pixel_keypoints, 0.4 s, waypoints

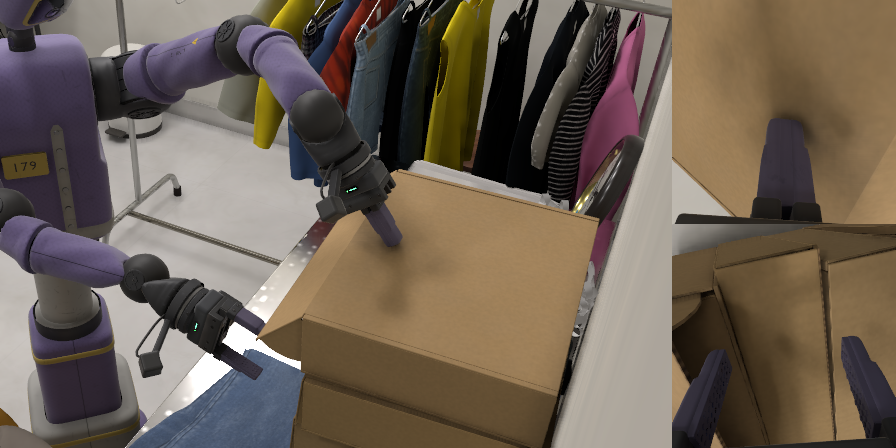R -97 161 1053, 85 51 -16, -30 69 66, 68. L 69 14 1056, 52 80 30, -77 29 57, 0. Camera 1990, 6 -81 -58

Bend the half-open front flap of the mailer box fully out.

R347599494431643490416707490 L506401501546521503562514500
